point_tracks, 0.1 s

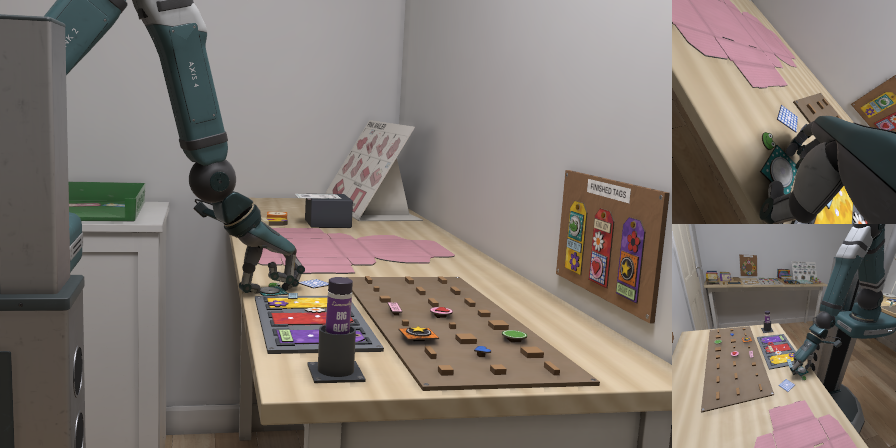R -113 123 1324, -3 98 17, 89 -5 46, 26, tips 17 19 107, 17 75 108, 6 45 66. Base. Camera 343, 4 -98 -17
0: (271.9, 225.6, 1.303)
1: (258.4, 294.2, 1.313)
2: (282.6, 291.8, 1.334)
3: (0.017, 0.019, 0.107)
4: (0.017, 0.075, 0.108)
5: (0.006, 0.045, 0.066)
base: (0.000, 0.000, 0.000)

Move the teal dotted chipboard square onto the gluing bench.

0: (271.9, 226.2, 1.304)
1: (258.0, 294.9, 1.313)
2: (283.0, 292.4, 1.335)
3: (0.016, 0.018, 0.107)
